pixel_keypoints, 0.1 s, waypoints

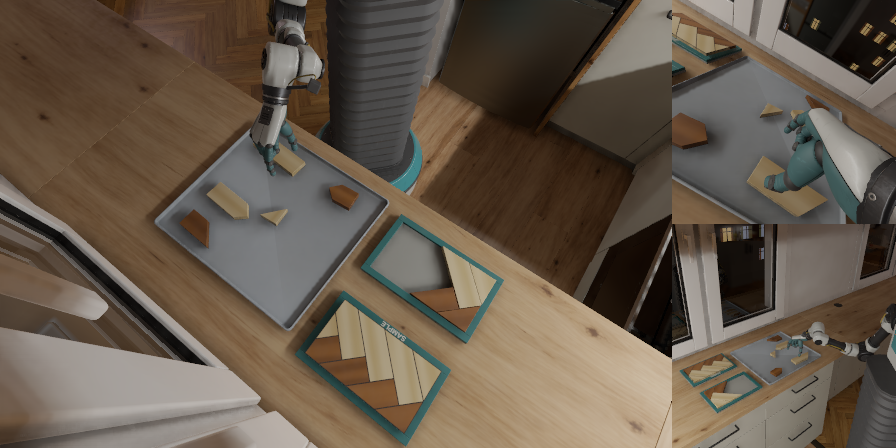R -131 -161 926, 18 56 81, -53 75 -40, 52, tips 15 1 125, 15 92 126, 6 44 74, -10 40 66, -21 39 59. Base. Camera 851, -1 -41 -91

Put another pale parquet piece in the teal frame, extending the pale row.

R430343501453387499438413501t500500500i500500500m500500500r500500499l500500500 B499500500
